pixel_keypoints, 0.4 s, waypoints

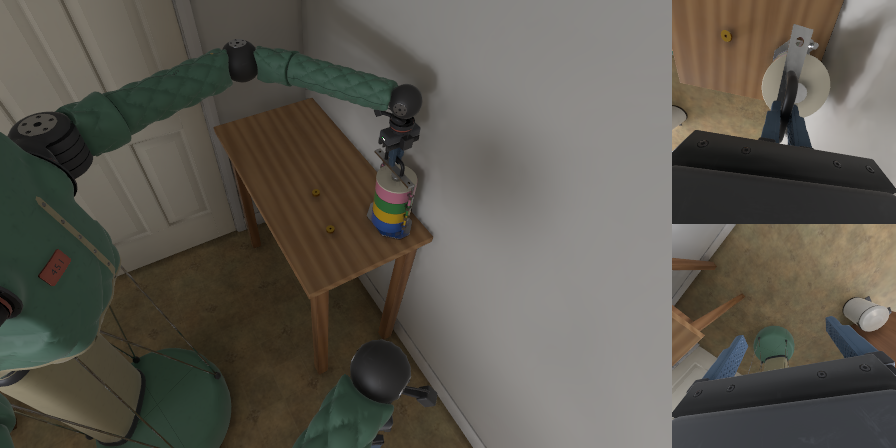R 61 346 755, -2 63 78, 6 78 -63, 110. L 179 -193 1228, -2 62 78, 87 -37 32, 11. Base. Camera 1129, 2 -63 -78

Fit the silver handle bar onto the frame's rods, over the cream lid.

R537745500 L568355509565401507559404510 B500500500
